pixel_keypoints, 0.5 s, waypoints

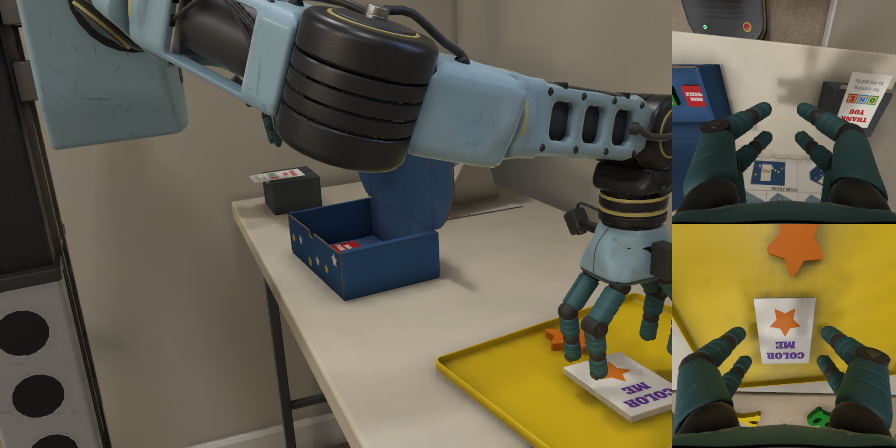R 293 124 647, 9 95 30, 94 -17 28, 78, tips 19 -48 131, 19 46 131, -19 47 131, -19 -46 131. L -103 -172 1252, 9 95 30, -36 -25 90, 25, tips 19 21 131, 19 -21 131, -19 -21 131, -19 21 131. Base. Camera 389, -9 -95 -30

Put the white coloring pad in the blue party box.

R793561517743742514828704517t500497500i500505500m500504500r500495500 L440275500444366502451370498t500500500i500500500m500500500r500500500 B500500500
